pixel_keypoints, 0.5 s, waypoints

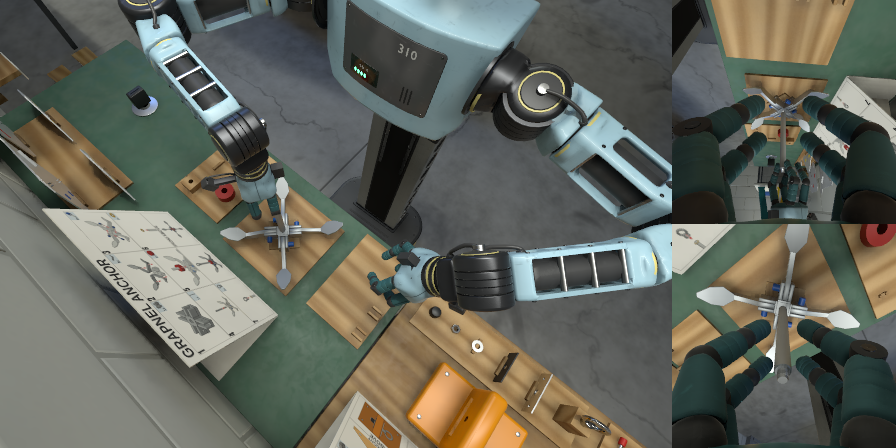R -150 -47 705, -3 38 93, -28 -89 36, 20, tips 19 -18 131, 19 19 131, -19 19 131, -19 -18 131. L 95 90 621, -40 9 91, -58 74 -33, 30, tips 18 23 131, 19 -23 131, -19 -24 131, -19 23 131. Base. Camera 843, 3 -38 -92

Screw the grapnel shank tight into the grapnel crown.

R425431493446475504424474483t500500500i500500500m500500500r500499500 L592576501i500500500m500500500r500500500
